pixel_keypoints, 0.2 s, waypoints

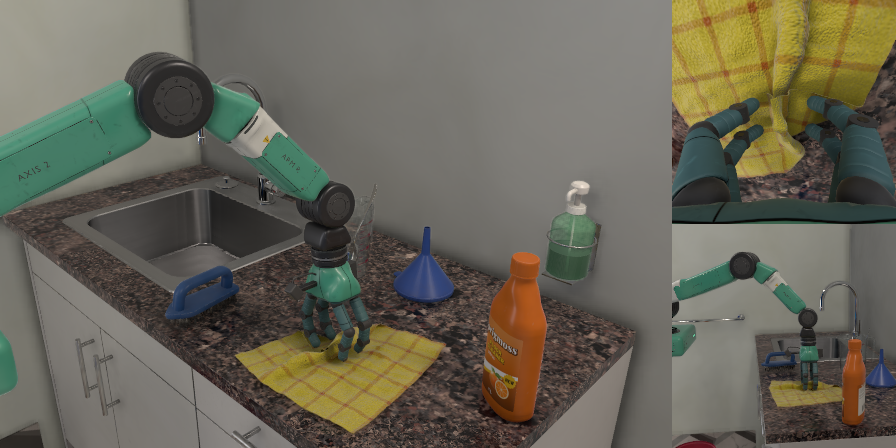R 1 203 1095, 7 95 31, -67 -18 72, 52, tips 18 -35 146, 18 34 147, -18 34 146, -18 -34 147. Camera 636, 1 -92 -39

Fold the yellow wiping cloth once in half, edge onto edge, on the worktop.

R489576509510682507481661510t500500500i500501500m500500500r500500500
